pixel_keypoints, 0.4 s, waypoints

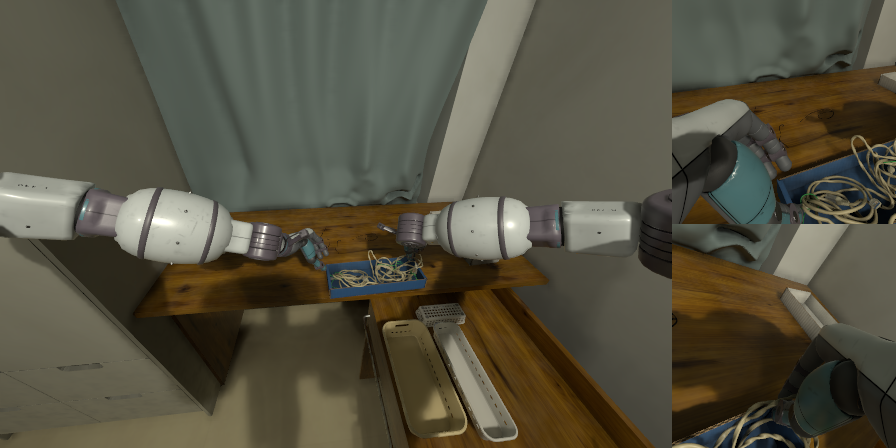R 286 123 851, 5 77 63, 66 -50 56, 0, tips 24 55 152, 23 77 155, 9 56 78. L -45 117 743, 53 68 50, 2 58 -81, 41, tips 21 -27 153, 30 -88 154, 6 -89 154. Base. Head 0 36. Camera 751, 0 -82 -58

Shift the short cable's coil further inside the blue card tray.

R580521528573558522575554522t499509497i502488497m500500501 L464520507485562511486547500t500500500i500499500m500500500 B499500500
